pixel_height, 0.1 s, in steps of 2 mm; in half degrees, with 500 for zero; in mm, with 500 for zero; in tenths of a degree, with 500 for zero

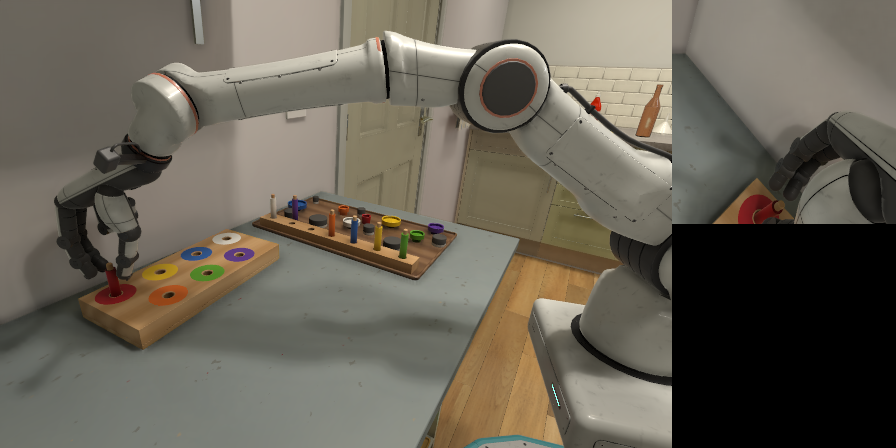R -355 306 524, -3 100 -1, -98 -3 22, 30, tips 21 40 177, 34 91 178, 9 91 178, -14 58 85, -31 57 77. Base. Camera 1248, 1 39 92, 100 -3 0

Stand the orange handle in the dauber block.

R115249483502500500501t500501500i500501500m500501500r500500505l501499504 B500500500
